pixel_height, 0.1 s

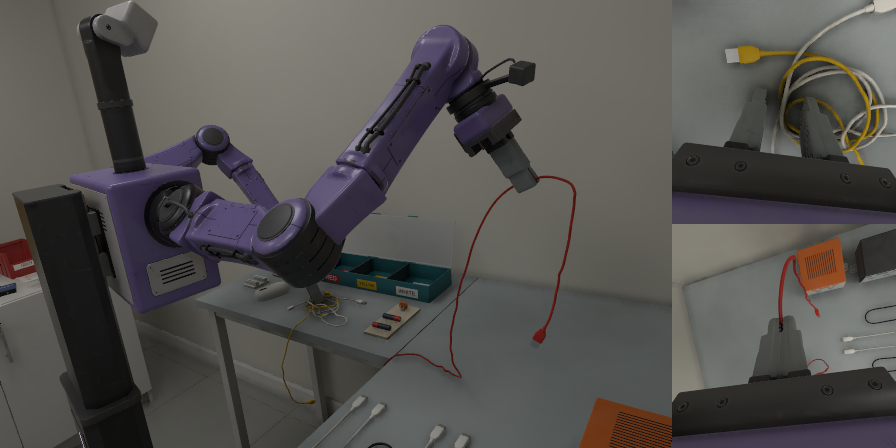R 258 149 663, 47 86 -17, -63 20 -75, 2. L -123 551 1248, 26 96 8, 30 -1 -95, 36. Base. Camera 573, -3 26 96, 99 12 0

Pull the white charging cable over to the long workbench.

R545167432493479500498 L314288043 B500500500
